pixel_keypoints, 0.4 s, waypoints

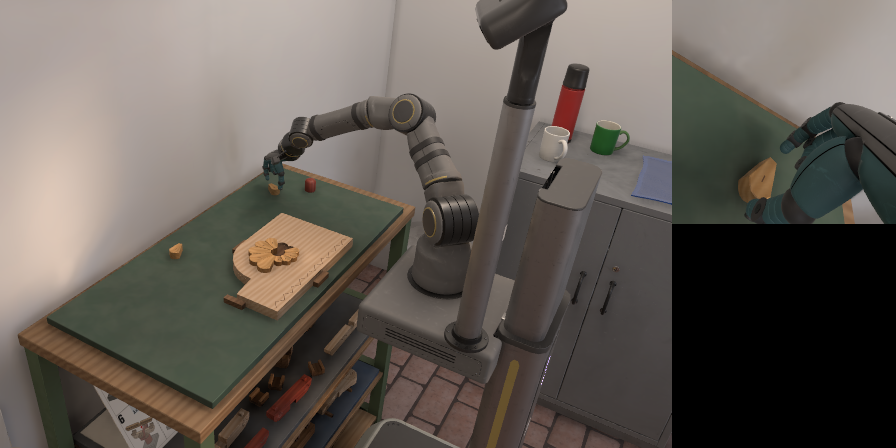R -174 -119 1851, -7 84 53, -62 -45 64, 33, tips 13 8 104, 12 71 105, 5 37 62. Base. Camera 948, 7 -84 -53

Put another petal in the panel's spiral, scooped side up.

R438384504442447506433437502t500507500i500491500m500500499 B500500500
